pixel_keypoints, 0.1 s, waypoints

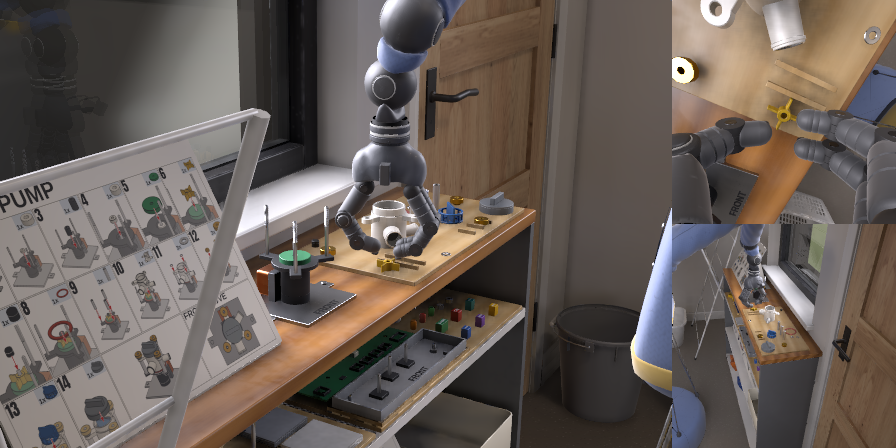R 80 44 1542, 0 95 32, 98 6 -19, 21, tips 0 -23 159, 15 21 160, -15 21 160. Camera 1427, 0 -95 -32

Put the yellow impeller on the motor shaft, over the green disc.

R552430500538540500562542500t500500500i500501500m500500500
